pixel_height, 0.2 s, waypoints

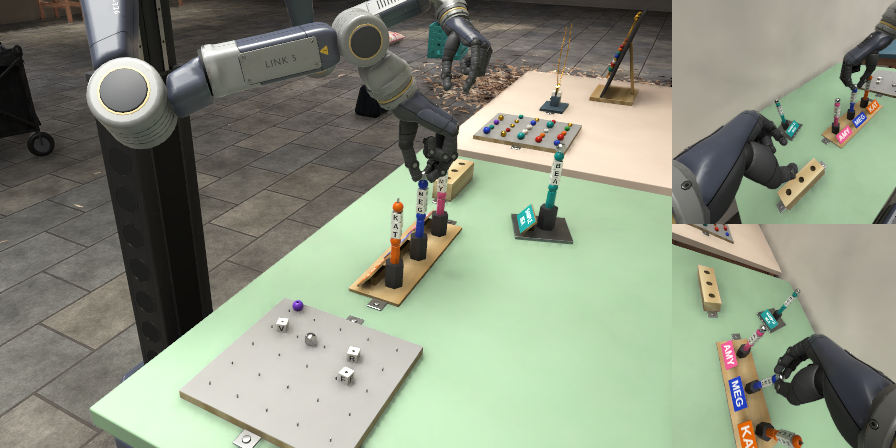R 136 340 818, -1 100 0, 97 1 23, 6, tips 13 36 124, 24 57 125, 7 58 126, -10 40 61, -21 40 55. L 241 282 1130, -21 91 -36, -63 15 76, 18, tips 15 -23 124, 15 -71 126, 6 -43 74, -10 -40 66, -21 -39 59. Base. Camera 487, 0 47 88, 100 0 0

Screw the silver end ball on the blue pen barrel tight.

R423171147500551499494t504507498i499497499m500495498r500501497l500500498 L457083205500500500499t500500500i500501499m500500500r500500500l500500500 B500500500
